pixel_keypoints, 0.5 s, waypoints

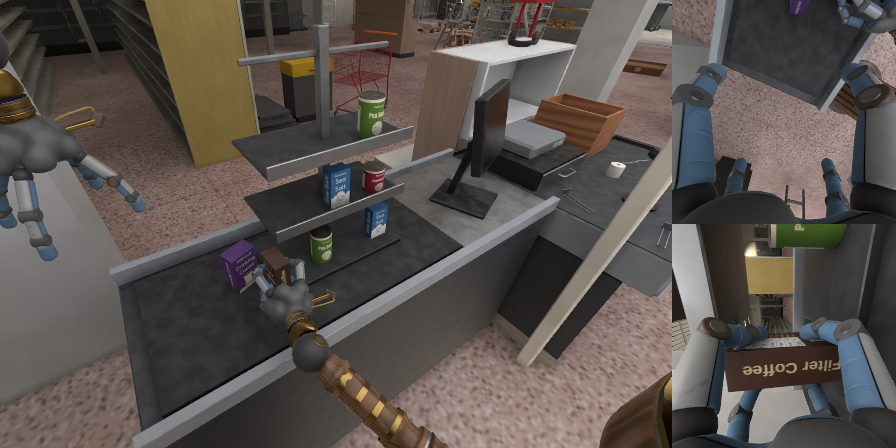R -170 142 901, -41 -49 77, -61 77 16, 67, tips 0 -44 177, 44 -1 177, -2 42 177, -44 2 177. L -495 -22 596, 0 78 62, 97 -14 18, 195, tips 0 110 179, 110 0 179, 0 -110 179, -110 0 179. Camera 799, 0 -78 -63

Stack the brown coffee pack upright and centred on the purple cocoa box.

R428628395429564408412593409t500507498i486504495m505487495r513496496 L203394500301470500175493500
